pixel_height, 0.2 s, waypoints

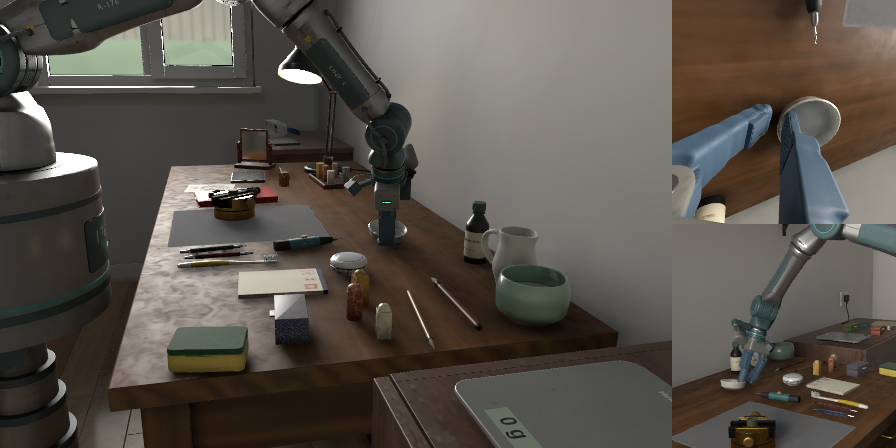R 110 346 1123, 5 93 37, 11 -37 92, 17. Camera 373, 0 28 96, 100 -1 0

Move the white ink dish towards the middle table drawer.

R386236021500500500500
